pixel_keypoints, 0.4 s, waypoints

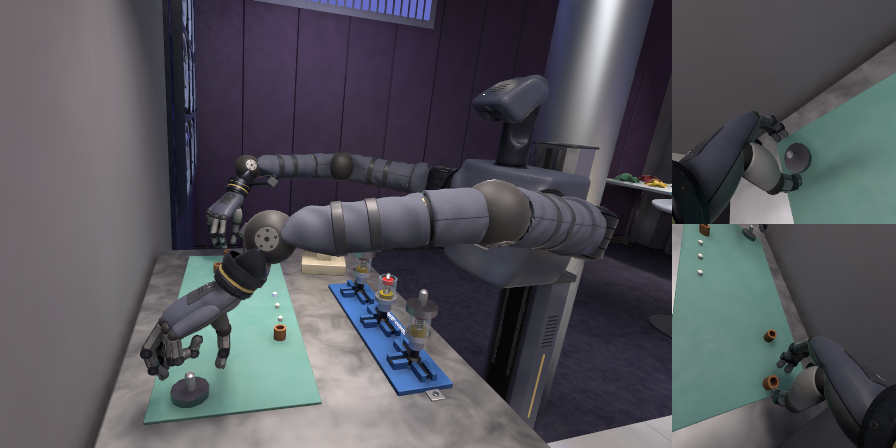R -301 50 1090, -7 96 27, -43 22 -88, 31, tips 15 24 124, 24 70 125, 6 69 126, -10 40 66, -22 39 60. L -207 201 567, -8 96 28, 95 -1 32, 61, tips 15 -9 125, 23 -85 126, 6 -85 125, -10 -40 66, -21 -40 60. Base. Camera 1281, 8 -96 -27

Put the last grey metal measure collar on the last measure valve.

R391462499396522496386528503t500500500i500499500m500500500r500500501l500500500 L353632511385735513322749507t501501500i500499500m500500500r500500500l500500500 B500500500
